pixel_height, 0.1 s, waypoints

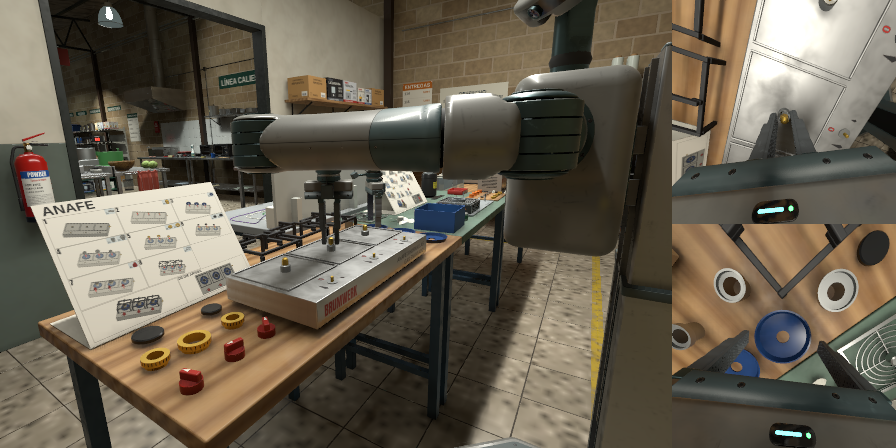R 149 336 1469, 0 100 0, -13 0 99, 128. L -22 273 977, 0 100 -1, 99 0 -11, 24. Base. Camera 375, -1 23 97, 100 3 0

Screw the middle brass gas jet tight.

R373220039500500500500 L330238102501430500500 B500501500
